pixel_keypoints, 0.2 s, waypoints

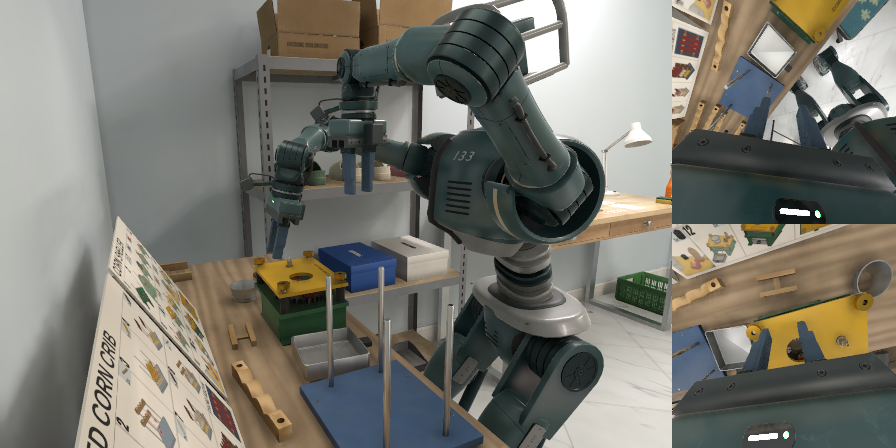R -134 58 949, -21 96 17, -37 -24 89, 37. L 42 -69 798, 1 98 22, 69 -17 71, 38. Base. Camera 455, -2 -98 -22

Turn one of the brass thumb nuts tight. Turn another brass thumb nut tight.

R439454535438536539428526534 L516379546524468546508475543 B500500500
